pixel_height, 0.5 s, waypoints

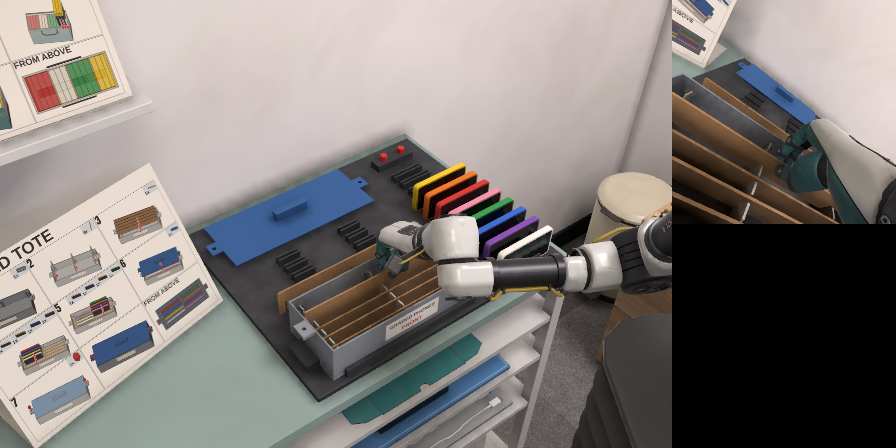R 91 1014 1005, -10 99 13, -55 -16 82, 0, tips 14 42 124, 23 53 125, 6 54 125, -10 43 56, -22 41 51. Base. Camera 1106, -1 67 75, 100 1 0

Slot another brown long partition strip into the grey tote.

R390270093500500500511t501492500i500507499m500507500r501497503l501498505 B500500500
